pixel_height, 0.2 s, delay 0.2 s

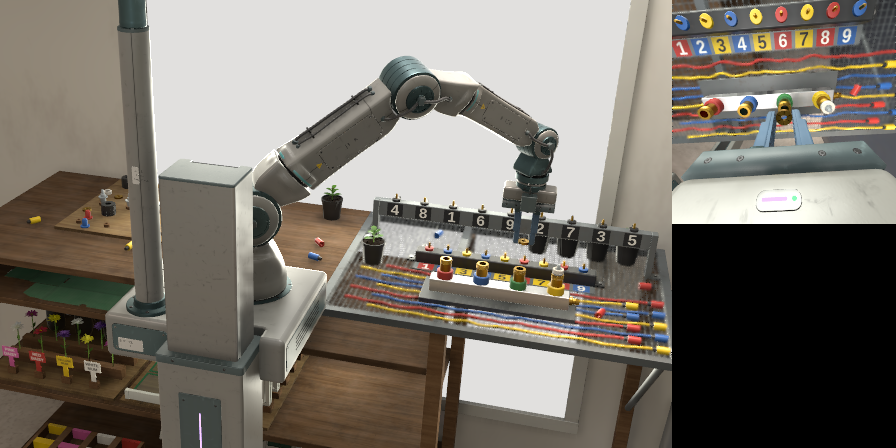R 436 801 1780, -1 100 0, 97 1 -24, 23. Base. Camera 962, 1 40 92, 100 -3 0

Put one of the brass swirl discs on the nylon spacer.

R558249147500500499494 B500500500
